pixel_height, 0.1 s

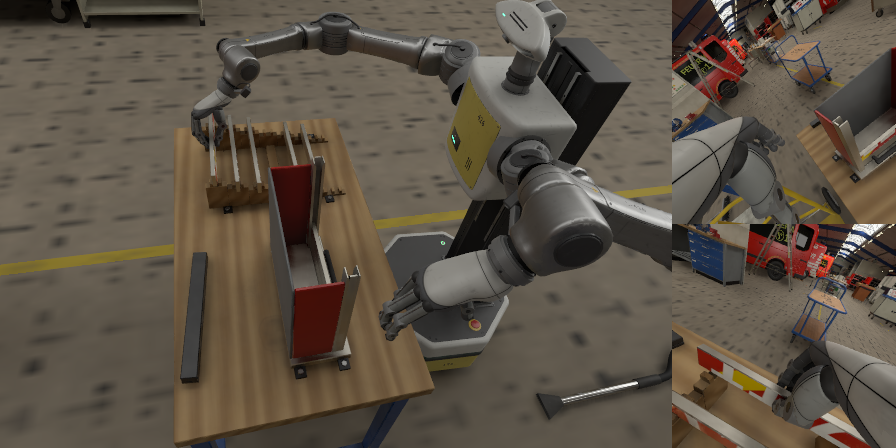R -278 839 996, 7 97 -25, -97 0 -26, 7, tips 17 39 134, 25 63 135, 7 62 136, -12 61 132. L 188 567 322, 0 100 0, 99 0 16, 104, tips 9 10 133, 25 -112 135, 6 -113 135, -11 -113 131. Base. Camera 970, 7 76 65, 100 -9 0

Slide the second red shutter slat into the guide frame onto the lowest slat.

R213130176500500500493t501518494i499492497m500494497r500495498 L427312403 B500500500
